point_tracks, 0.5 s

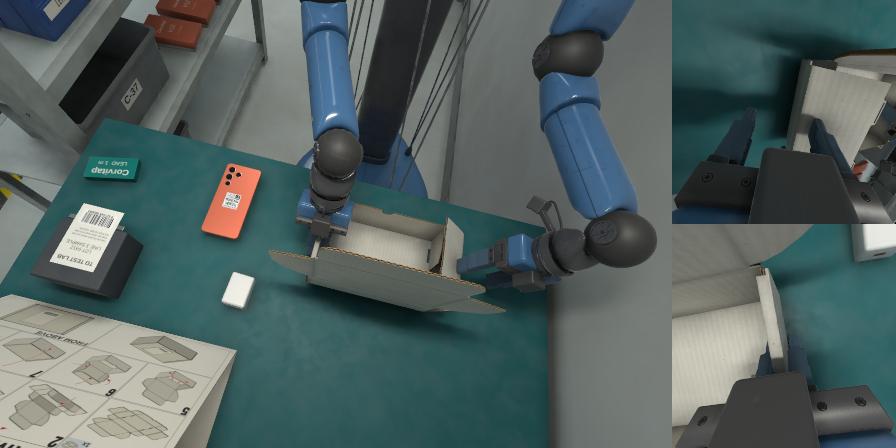R -38 48 698, -18 72 67, -97 -25 0, 14. L 262 91 637, -49 32 81, -84 -40 -36, 67. Base. Camera 687, 10 -38 -92
0: (326.2, 201.7, 0.617)
1: (324.3, 248.9, 0.698)
2: (308.0, 244.7, 0.698)
10: (541.0, 256.8, 0.540)
11: (460.5, 263.8, 0.622)
12: (493.6, 280.4, 0.653)
base: (0.000, 0.000, 0.000)

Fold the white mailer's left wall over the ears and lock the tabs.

0: (324.6, 203.3, 0.624)
1: (322.3, 250.0, 0.704)
2: (307.4, 246.2, 0.704)
10: (482.1, 233.3, 0.558)
11: (416.5, 259.5, 0.637)
12: (456.4, 276.8, 0.654)
